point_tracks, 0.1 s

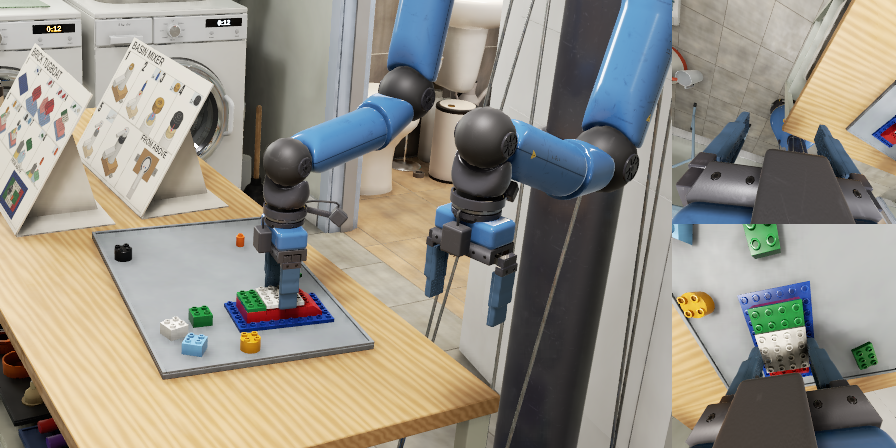R -90 110 1724, -7 92 38, -36 -38 85, 63. L 169 100 1384, -7 92 38, -70 -31 65, 94. Base. Camera 808, 7 -92 -38
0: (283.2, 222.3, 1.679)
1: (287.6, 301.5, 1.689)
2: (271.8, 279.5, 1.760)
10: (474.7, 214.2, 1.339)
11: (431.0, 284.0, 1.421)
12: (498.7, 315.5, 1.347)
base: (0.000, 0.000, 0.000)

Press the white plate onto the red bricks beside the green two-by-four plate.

0: (283.1, 222.5, 1.679)
1: (289.1, 303.8, 1.682)
2: (270.3, 277.8, 1.766)
10: (474.3, 214.2, 1.338)
11: (430.6, 284.1, 1.420)
12: (498.3, 315.5, 1.347)
